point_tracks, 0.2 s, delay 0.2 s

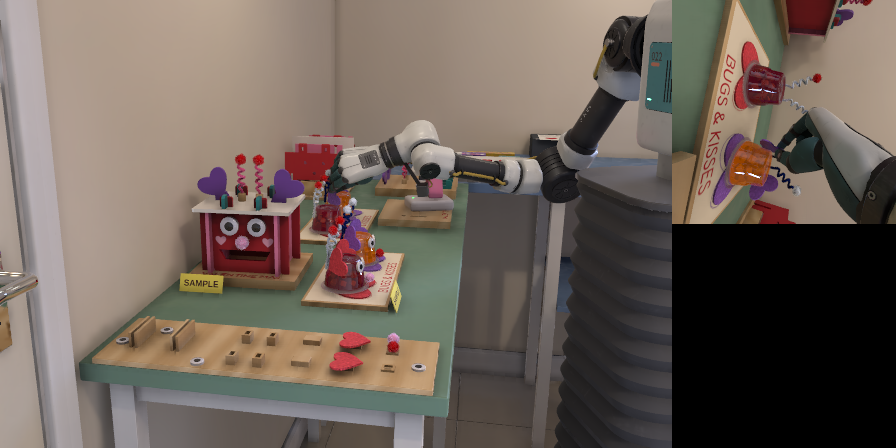R 0 -79 1620, -54 38 75, -79 9 -61, 0, tips 15 41 124, 16 54 125, 6 45 63, -10 43 56, -22 42 51. Base. Camera 434, 0 -96 -27
0: (365.4, 164.3, 1.529)
1: (338.4, 187.4, 1.626)
2: (331.4, 188.0, 1.614)
3: (0.015, 0.041, 0.124)
4: (0.016, 0.054, 0.125)
5: (0.006, 0.045, 0.063)
6: (-0.010, 0.043, 0.056)
7: (-0.022, 0.042, 0.051)
base: (0.000, 0.000, 0.000)

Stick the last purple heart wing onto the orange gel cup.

0: (363.0, 165.0, 1.524)
1: (338.0, 187.0, 1.624)
2: (330.9, 188.3, 1.612)
3: (0.016, 0.042, 0.123)
4: (0.017, 0.051, 0.124)
5: (0.006, 0.044, 0.066)
6: (-0.010, 0.042, 0.059)
7: (-0.021, 0.041, 0.053)
